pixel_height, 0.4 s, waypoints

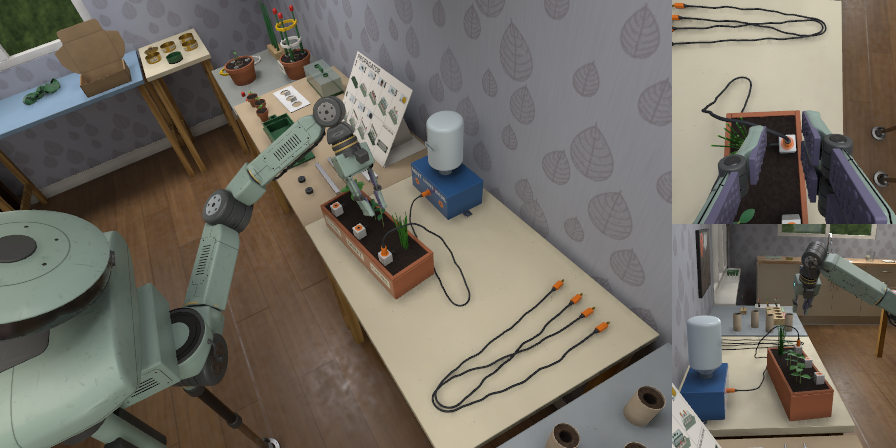R -49 714 740, 28 82 -50, -87 0 -49, 28. Base. Camera 1001, -14 71 69, 98 20 0

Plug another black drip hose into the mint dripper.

R382203282517515509500 B500500500
